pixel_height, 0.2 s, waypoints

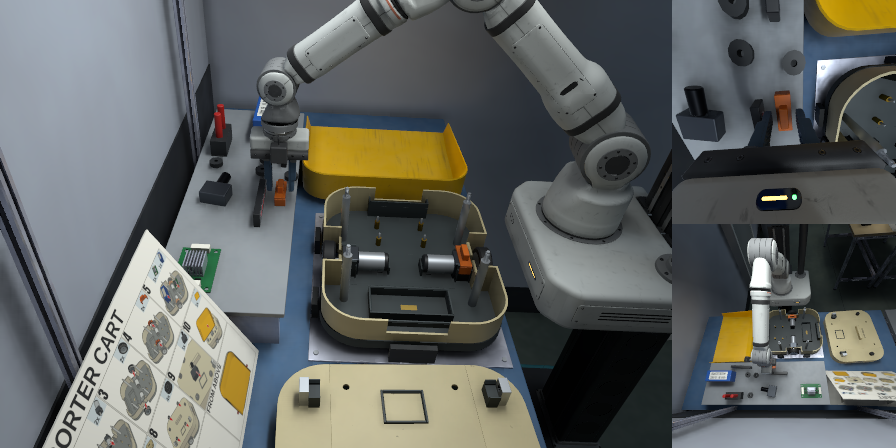R -78 648 920, 0 100 0, 100 0 2, 33. Base. Camera 769, 4 63 78, 100 -6 0

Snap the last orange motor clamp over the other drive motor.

R280184120500500500467 B500500500
